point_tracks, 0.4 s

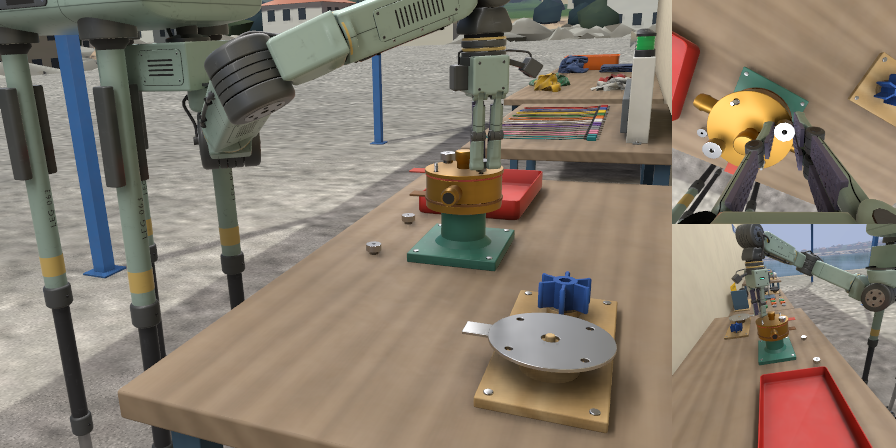R 222 -105 954, 5 96 29, 6 29 -96, 23. Base. Camera 350, -5 -96 -29
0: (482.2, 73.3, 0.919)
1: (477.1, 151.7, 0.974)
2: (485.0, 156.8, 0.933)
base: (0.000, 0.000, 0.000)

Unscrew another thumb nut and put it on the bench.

0: (481.8, 72.0, 0.918)
1: (467.9, 152.4, 0.962)
2: (493.3, 153.7, 0.942)
